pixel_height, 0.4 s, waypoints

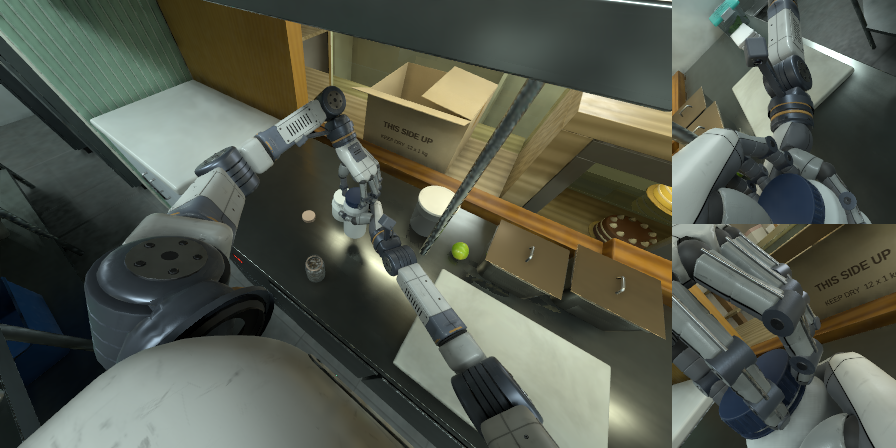R 34 495 416, -81 29 51, 52 -3 85, 39, tips 16 18 123, 21 71 123, 3 73 123, -12 79 120, -28 90 109. L 51 436 403, 3 100 -2, -69 4 73, 45, tips 26 -19 124, 30 -79 125, 1 -80 125, -13 -70 121, -28 -82 110. Head 37 54. Camera 650, 0 81 58, 100 0 0

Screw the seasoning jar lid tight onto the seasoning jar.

R348206155499497500485t503553477i500477495m501488496r500491499l501496501 L353195213502522503485t490446471i490537488m504523494r501504499l500501500 E500499
